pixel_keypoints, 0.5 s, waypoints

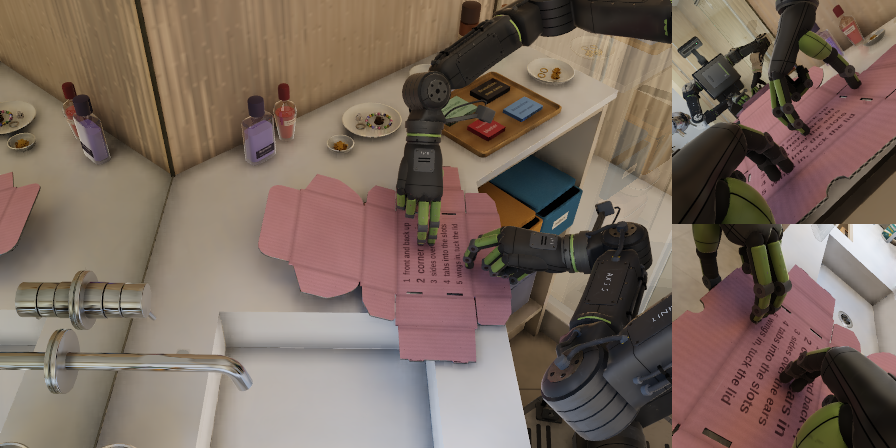R 160 -9 1250, 1 72 69, -9 69 -72, 84, tips 15 -2 124, 24 96 125, 6 96 125, -10 40 66, -21 39 59. L 254 75 1174, -48 54 70, 83 54 15, 50, tips 15 -14 125, 23 -79 126, 6 -79 126, -10 -40 67, -21 -39 60. Base. Camera 1715, 0 -73 -68

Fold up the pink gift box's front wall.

R594419508589468508588531504t499500500i500500500m500500500r500500500l500500500 L699509500666582499635550500t500500500i500500500m500501500r500500499l500500499 B500500500
